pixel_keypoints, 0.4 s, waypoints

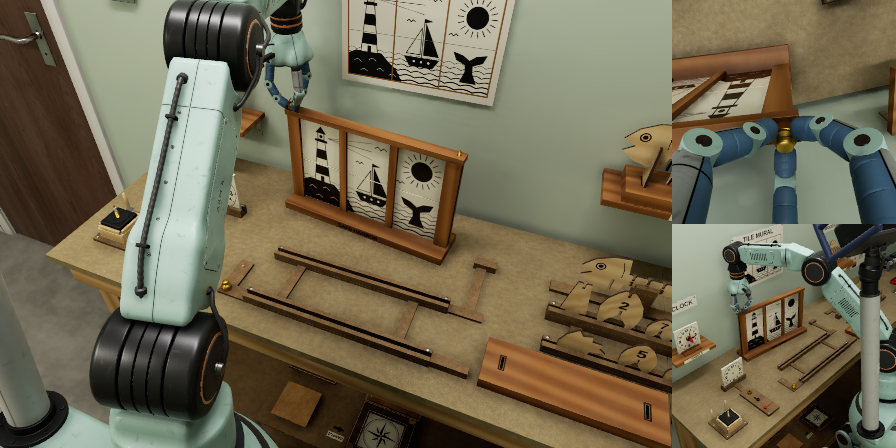R -90 -255 1031, 1 75 67, -39 -61 69, 13, tips 0 -14 146, 14 6 146, -12 8 145. Base. Camera 754, -1 -75 -66

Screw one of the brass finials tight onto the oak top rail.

R452230499458318503455312495t500508496i488498494m508492495 B500500500
